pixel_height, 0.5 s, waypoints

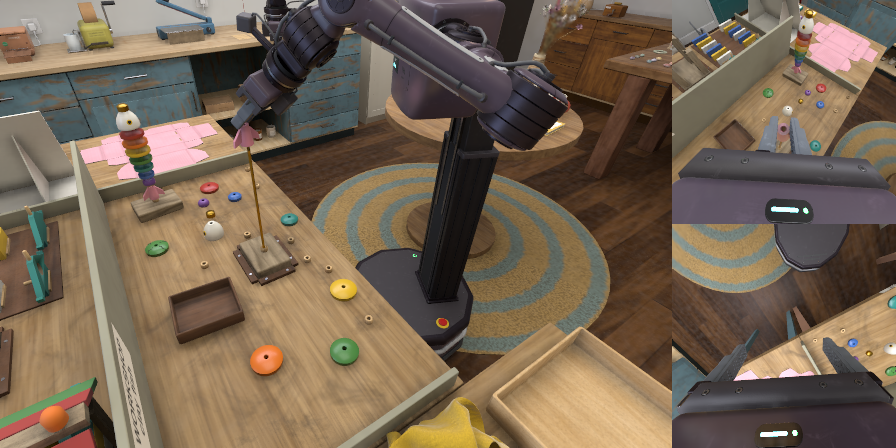R -173 317 1226, -1 100 0, 12 1 -99, 110. L -171 269 661, -65 71 28, 39 0 92, 16. Camera 626, 0 61 79, 100 0 0

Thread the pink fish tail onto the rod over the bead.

R279062309 L243120353500500500496
